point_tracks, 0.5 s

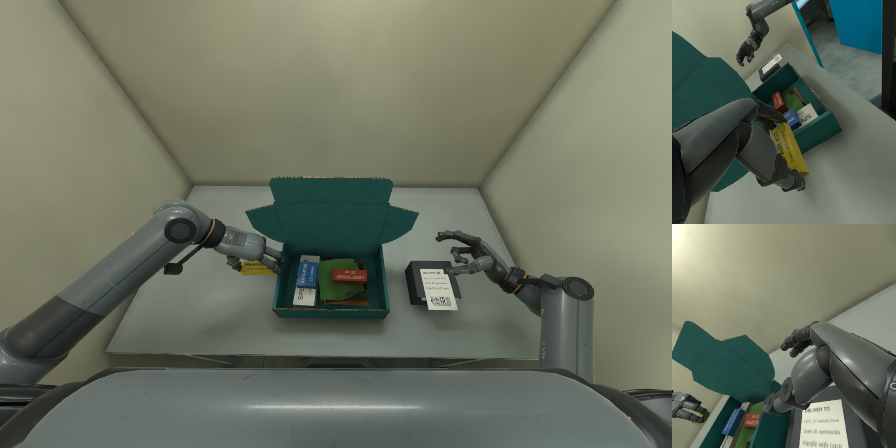R 281 73 570, -98 1 20, 11 -80 58, 80, tips 17 -2 124, 28 95 125, 6 95 125, -13 40 66. L -203 112 581, 2 58 81, -100 4 -1, 84, tips 16 2 124, 28 -98 125, 6 -99 125, -13 -42 57. Base. Head 0 54. Camera 678, 0 -58 -81
0: (498.2, 252.3, 0.546)
1: (449.0, 269.9, 0.541)
2: (441.8, 235.3, 0.599)
3: (0.017, -0.002, 0.124)
4: (0.028, 0.095, 0.125)
5: (0.006, 0.095, 0.125)
6: (-0.013, 0.040, 0.066)
10: (240.2, 242.3, 0.484)
11: (236.9, 266.8, 0.581)
12: (276.9, 265.2, 0.582)
13: (0.016, 0.002, 0.124)
14: (0.028, -0.098, 0.125)
15: (0.006, -0.099, 0.125)
16: (-0.013, -0.042, 0.057)
base: (0.000, 0.000, 0.000)
head: (0.001, 0.949)

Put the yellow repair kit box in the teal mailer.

0: (498.3, 252.2, 0.547)
1: (449.1, 269.9, 0.541)
2: (441.9, 235.3, 0.599)
3: (0.017, -0.001, 0.124)
10: (283.8, 250.2, 0.478)
11: (277.1, 273.4, 0.576)
12: (311.5, 272.5, 0.574)
13: (0.018, -0.018, 0.125)
14: (0.027, -0.088, 0.126)
15: (0.006, -0.089, 0.125)
